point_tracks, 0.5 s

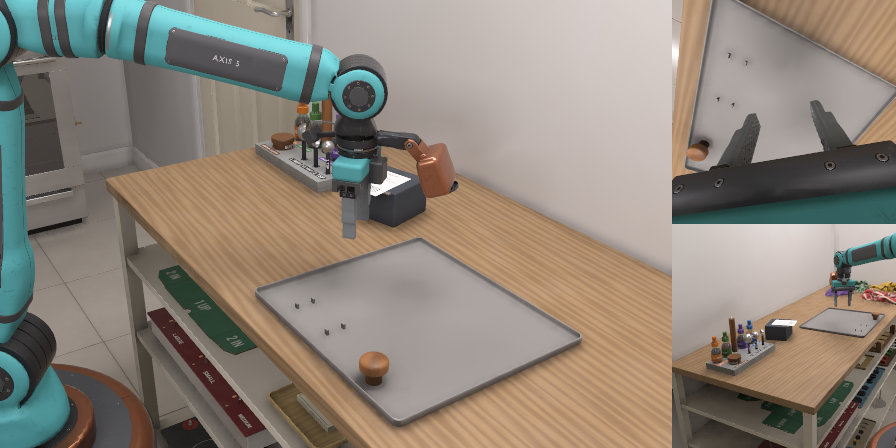R 33 -4 1245, -1 89 45, 33 -42 84, 60. Base. Camera 680, 0 -90 -44
0: (356.5, 151.3, 1.191)
1: (347.4, 231.4, 1.211)
2: (362.5, 210.5, 1.279)
base: (0.000, 0.000, 0.000)

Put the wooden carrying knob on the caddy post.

0: (371.3, 211.8, 1.046)
1: (371.8, 302.8, 1.063)
2: (367.0, 274.1, 1.135)
